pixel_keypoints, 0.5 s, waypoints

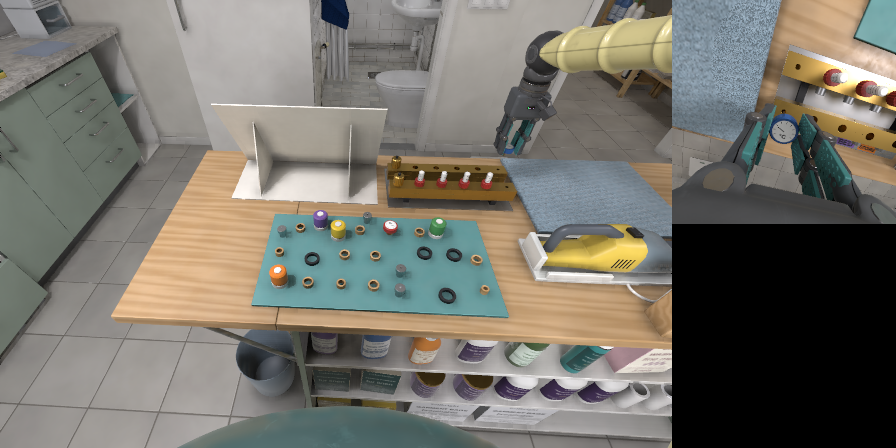R 470 -217 885, 0 70 71, -100 -3 3, 33. Base. Camera 623, 0 -70 -72

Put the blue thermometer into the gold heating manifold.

R682341539668400536661400535 B500500500
